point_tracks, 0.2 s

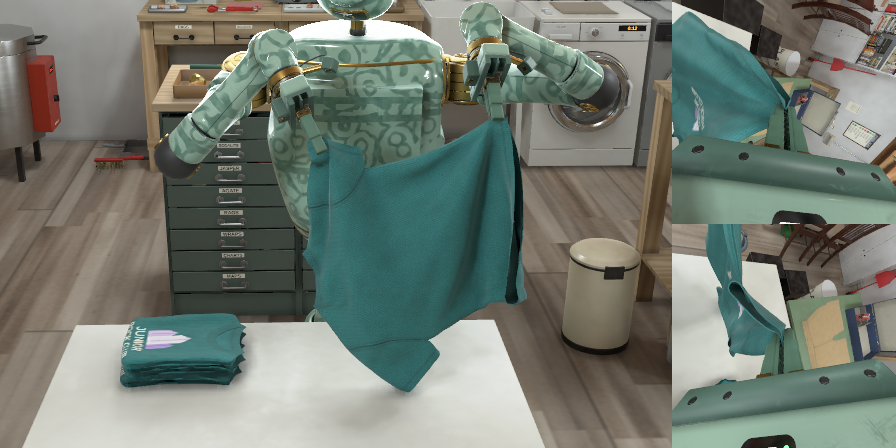R -29 -134 1705, 42 87 -26, 1 -30 -96, 3. L 280 -188 1685, 5 87 -49, 11 -50 -86, 3. Base. Camera 1803, 1 -92 -38
0: (291.1, 90.7, 1.737)
1: (318.6, 149.6, 1.716)
2: (318.6, 144.8, 1.694)
10: (486.7, 61.7, 1.744)
11: (497.0, 111.6, 1.675)
12: (493.6, 119.6, 1.695)
base: (0.000, 0.000, 0.000)

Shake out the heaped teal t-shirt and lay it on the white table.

0: (295.6, 83.0, 1.738)
1: (318.0, 142.7, 1.710)
2: (317.8, 136.9, 1.688)
10: (489.1, 70.4, 1.753)
11: (499.2, 119.4, 1.681)
12: (496.0, 128.0, 1.703)
